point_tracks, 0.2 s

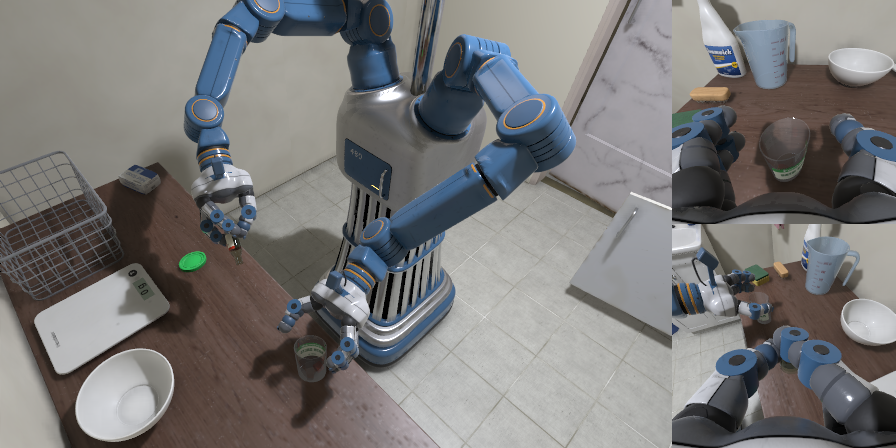R -182 8 730, 31 93 -18, -94 27 -21, 1, tips 0 -11 117, 17 0 115, -16 25 118. L -39 196 690, -59 75 -31, -79 -45 43, 86, tips 0 56 116, 15 -54 117, -15 -52 117. Camera 736, 1 -70 -71
0: (215.7, 166.4, 0.752)
1: (238.6, 226.0, 0.733)
2: (227.2, 229.1, 0.728)
3: (0.000, -0.011, 0.117)
4: (0.017, 0.000, 0.115)
5: (-0.016, 0.025, 0.118)
10: (353.1, 283.2, 0.726)
11: (288.8, 322.3, 0.712)
12: (336.7, 358.1, 0.667)
13: (0.000, 0.056, 0.116)
14: (0.015, -0.054, 0.117)
15: (-0.015, -0.052, 0.117)

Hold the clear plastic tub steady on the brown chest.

0: (215.6, 166.5, 0.752)
1: (238.4, 226.1, 0.733)
2: (227.2, 229.1, 0.728)
3: (-0.001, -0.005, 0.113)
4: (0.015, -0.001, 0.115)
5: (-0.012, 0.012, 0.113)
10: (354.4, 289.5, 0.745)
11: (295.4, 330.6, 0.727)
12: (334.8, 359.9, 0.689)
13: (0.000, 0.047, 0.115)
14: (0.015, -0.045, 0.117)
15: (-0.015, -0.045, 0.116)
